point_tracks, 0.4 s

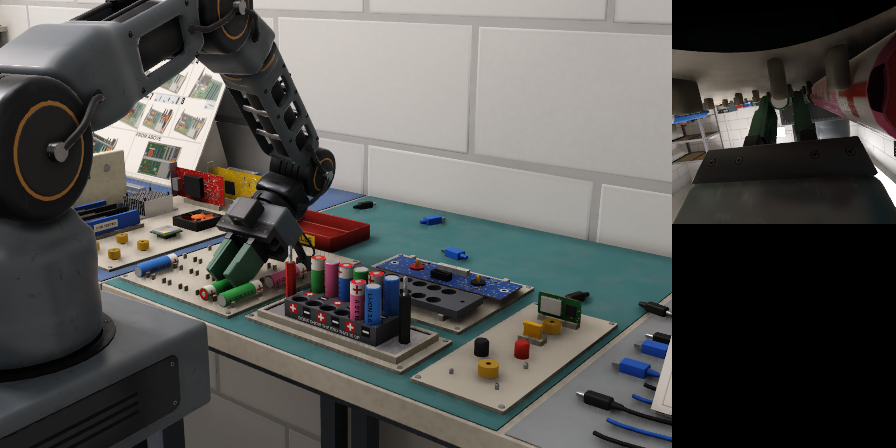R -140 65 1114, -50 76 -41, 77 17 -61, 22. Base. Camera 1213, -1 -96 -29
0: (276.1, 203.6, 1.164)
1: (216.4, 269.3, 1.127)
2: (238.8, 276.0, 1.101)
base: (0.000, 0.000, 0.000)

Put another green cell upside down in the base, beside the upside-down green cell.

0: (275.3, 204.3, 1.164)
1: (221.0, 271.7, 1.121)
2: (232.5, 275.2, 1.107)
